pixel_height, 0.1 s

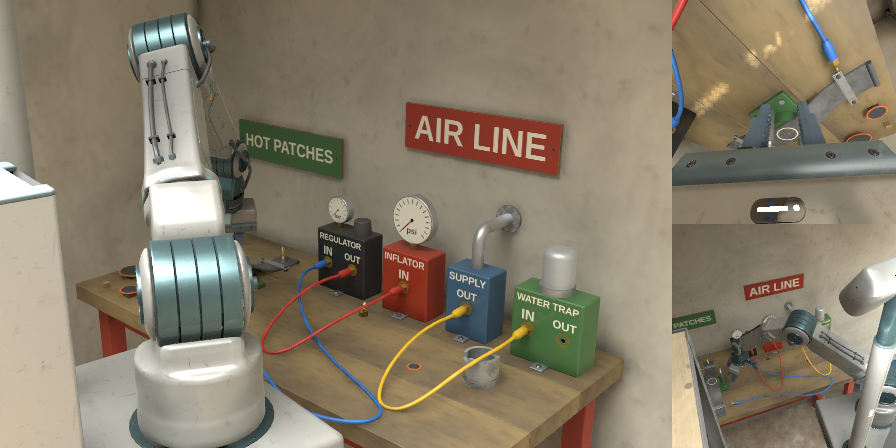R -212 548 1469, -6 96 28, -98 0 -21, 30. Camera 660, 0 31 95, 100 0 0

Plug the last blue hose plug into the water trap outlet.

R207267098501472501500
